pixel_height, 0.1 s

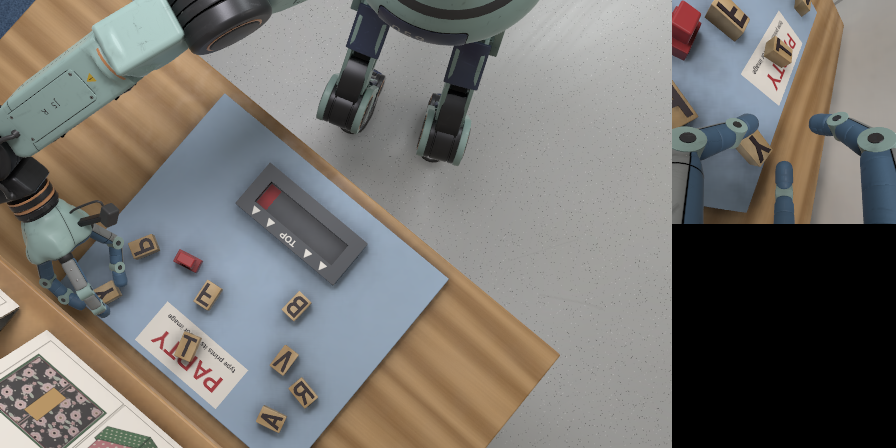R -325 1317 56, 39 58 -72, -62 -41 -67, 53, tips 0 -35 147, 30 17 146, -30 18 146. Base. Camera 1386, 0 99 12, 100 0 0

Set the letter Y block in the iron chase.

R101296056500500500499t500502500i498499500m502499500
